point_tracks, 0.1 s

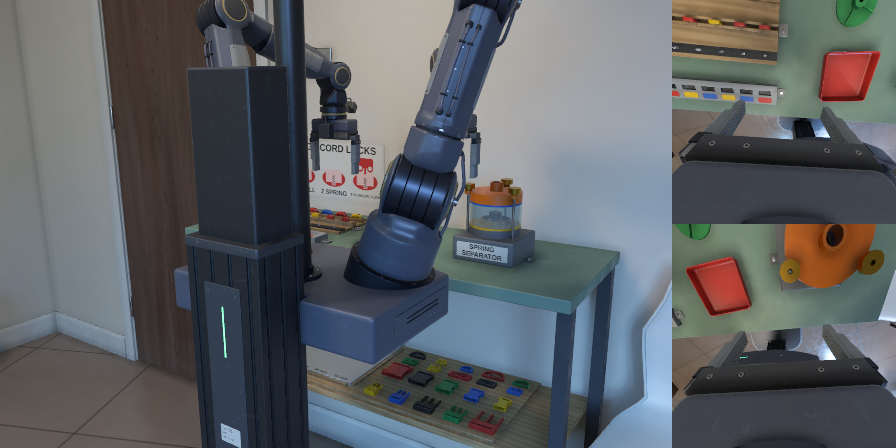R 243 -117 1397, 2 97 24, 81 12 -57, 110. L -2 -142 1612, 2 97 24, 81 12 -57, 110. Base. Camera 442, -2 -97 -24
0: (447.9, 113.3, 1.369)
1: (420.2, 166.9, 1.435)
2: (474.6, 171.5, 1.360)
10: (333.2, 118.2, 1.583)
11: (355.6, 168.5, 1.574)
12: (313.7, 164.7, 1.649)
base: (0.000, 0.000, 0.000)

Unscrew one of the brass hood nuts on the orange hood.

0: (448.2, 113.3, 1.367)
1: (420.5, 166.8, 1.433)
2: (474.9, 171.6, 1.359)
10: (333.4, 118.1, 1.582)
11: (355.8, 168.5, 1.573)
12: (313.8, 164.5, 1.648)
base: (0.013, 0.017, 0.004)
